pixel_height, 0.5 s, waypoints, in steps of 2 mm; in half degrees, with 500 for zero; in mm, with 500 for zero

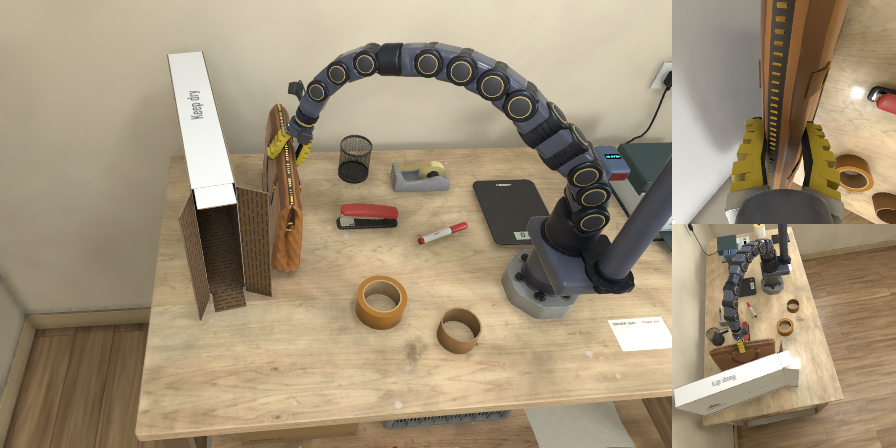R -52 761 878, -37 93 -6, 91 38 16, 37. Camera 1878, 5 74 67, 100 -7 0

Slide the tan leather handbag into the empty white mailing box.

R310190560499483500491
